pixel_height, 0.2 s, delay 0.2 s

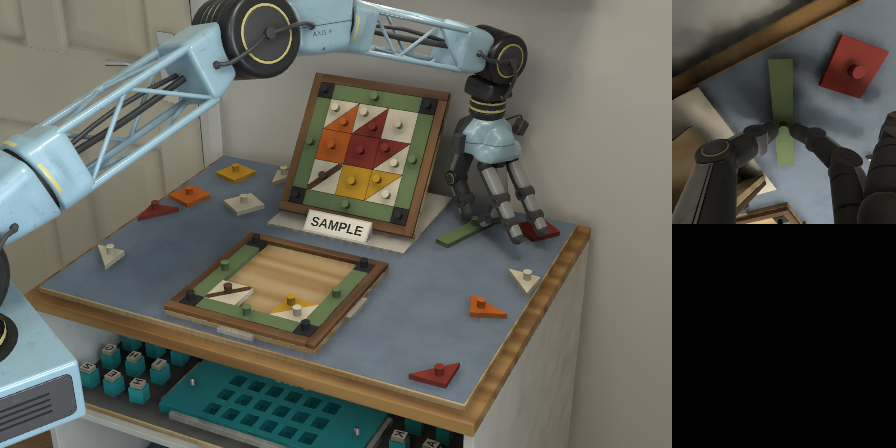R 223 819 1587, -6 100 -5, 60 0 -80, 13, tips 0 -19 176, 30 122 160, 0 17 178, -30 124 157. Base. Camera 864, -1 47 88, 100 2 0

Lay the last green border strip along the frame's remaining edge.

R475213042500500500487t500504499i500499501m500493498r500496503
